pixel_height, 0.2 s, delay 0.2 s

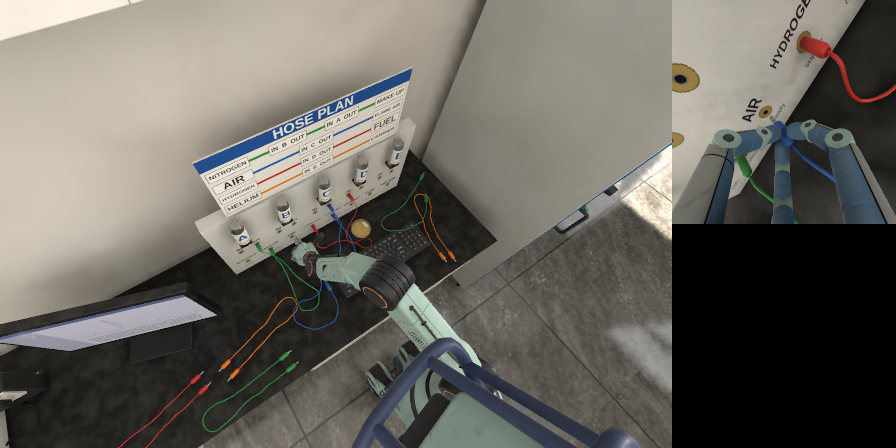R -140 1142 496, -39 68 62, 36 74 -57, 10, tips 0 -12 144, 13 5 143, -12 5 143. Base. Camera 1216, 1 89 46, 100 -1 0

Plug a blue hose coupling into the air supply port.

R296243073503500502490t500504498i482496490m519497489 B500500500
